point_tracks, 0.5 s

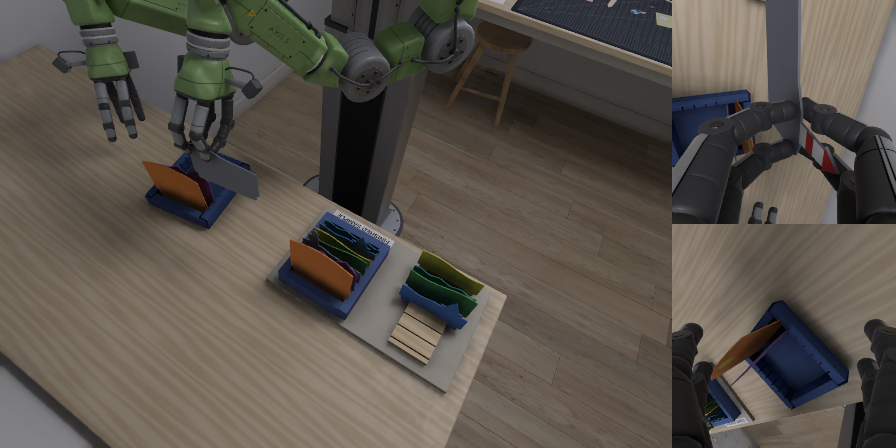R -428 -205 830, 7 87 48, -30 -44 85, 126, tips 19 -74 147, 18 74 147, -18 74 147, -18 -74 147. L -220 -128 674, -22 81 55, -37 45 -81, 0, tips 19 16 146, 18 3 140, -18 3 141, -18 17 147. Base. Camera 1574, 6 -56 -82
0: (106.3, 60.7, 0.772)
1: (120.9, 132.2, 0.768)
2: (130.8, 115.4, 0.892)
3: (0.019, -0.074, 0.147)
4: (0.018, 0.074, 0.147)
5: (-0.018, 0.074, 0.147)
6: (-0.018, -0.074, 0.147)
10: (206.0, 73.3, 0.608)
11: (199.0, 148.0, 0.666)
12: (206.6, 144.4, 0.682)
13: (0.019, 0.016, 0.146)
14: (0.018, 0.003, 0.140)
15: (-0.018, 0.003, 0.141)
16: (-0.018, 0.017, 0.147)
base: (0.000, 0.000, 0.000)

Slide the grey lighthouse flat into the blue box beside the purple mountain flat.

0: (106.2, 60.8, 0.772)
1: (120.8, 132.3, 0.768)
2: (130.7, 115.4, 0.892)
6: (-0.018, -0.075, 0.147)
10: (172.9, 51.0, 0.685)
11: (169.4, 119.9, 0.741)
12: (176.9, 117.2, 0.758)
13: (0.019, 0.013, 0.145)
14: (0.018, 0.006, 0.139)
15: (-0.018, 0.005, 0.139)
16: (-0.018, 0.014, 0.146)
